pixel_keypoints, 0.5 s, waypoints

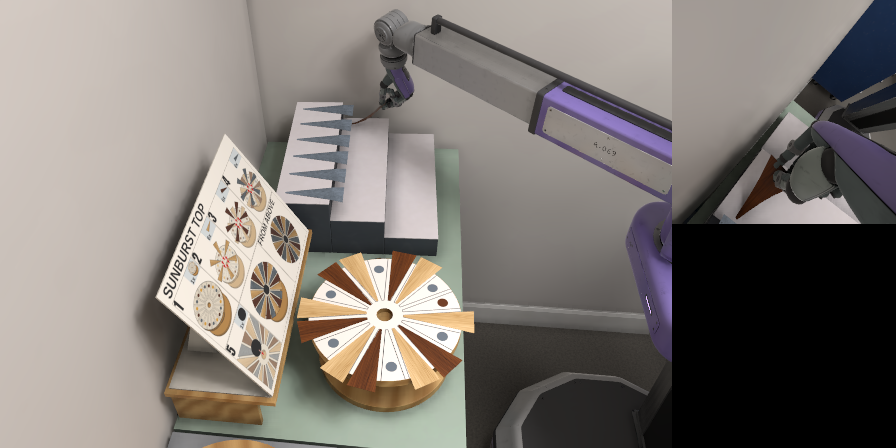R 128 -321 1652, -50 53 69, 86 38 33, 0, tips 14 43 121, 23 58 122, 2 50 123, -8 28 65, -17 31 57. Base. Camera 1109, -4 -72 -69

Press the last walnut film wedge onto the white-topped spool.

R568210450536261452544266452t502512494i499494499m503490494r500500498l500500500 B500500500
